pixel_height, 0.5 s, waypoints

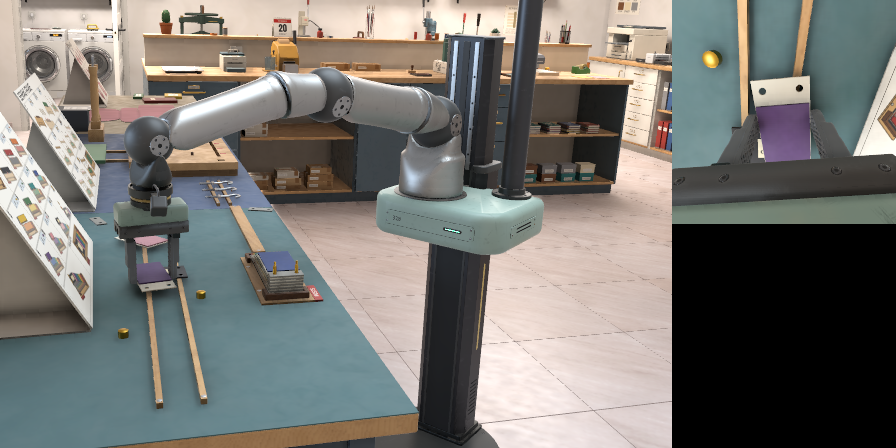R -288 443 1201, -2 100 5, -90 1 -44, 55. Camera 471, 1 28 96, 100 -4 0

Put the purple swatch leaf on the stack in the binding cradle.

R198240084498507499495
